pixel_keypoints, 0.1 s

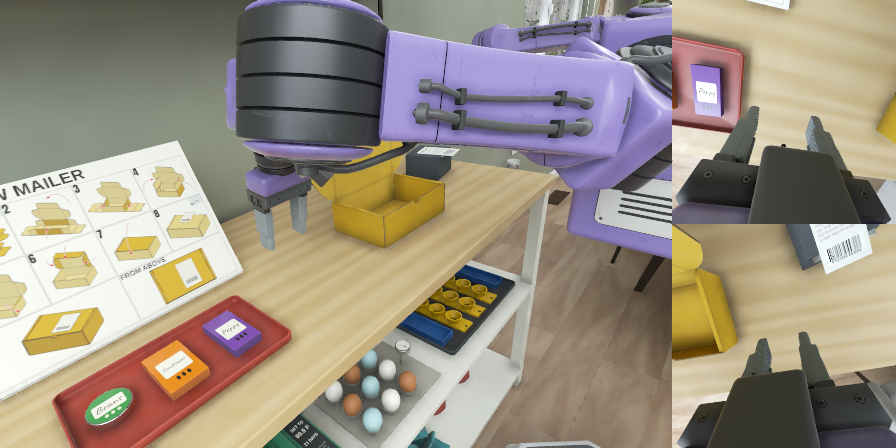R 338 -238 1004, -9 80 59, 71 -36 60, 36. L -91 15 673, 0 85 52, 69 -38 62, 60. Base. Camera 423, -10 -90 -43

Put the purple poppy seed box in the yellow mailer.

R641293501623367501634360501 L396442415430530419387565405 B500500500
